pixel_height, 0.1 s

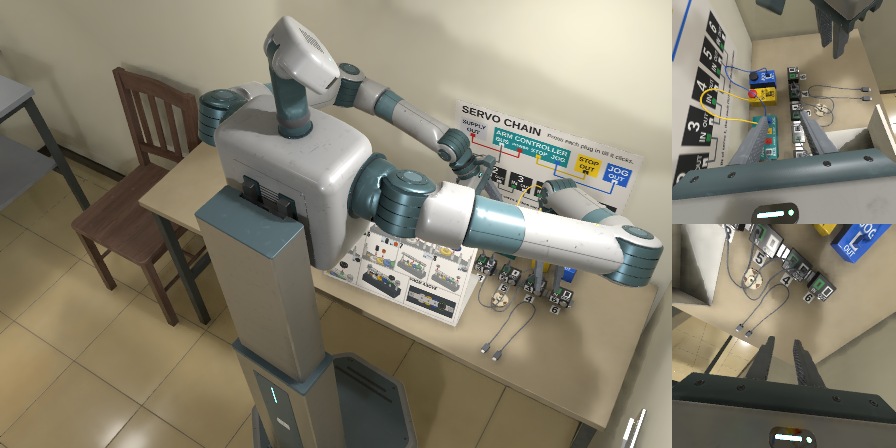R 438 1364 945, -3 93 -37, 100 0 -9, 35. L 346 1331 1155, 50 82 -28, -48 0 -88, 60. Base. Camera 1528, -6 75 66, 100 8 0

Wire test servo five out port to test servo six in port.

R547285163500500500500 L498217197500500500500 B499500465
